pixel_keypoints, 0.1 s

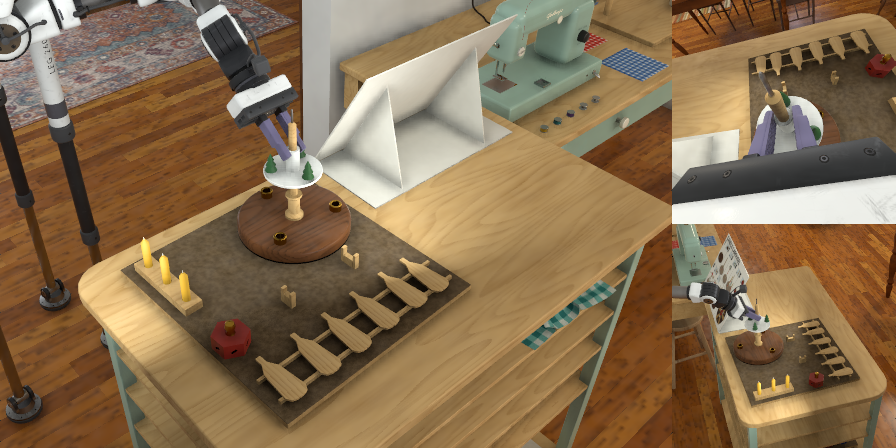R -77 -129 1346, 52 85 -1, -72 43 -55, 23. Base. Camera 947, 2 -77 -64

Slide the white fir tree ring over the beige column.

R420321514460405510451411519
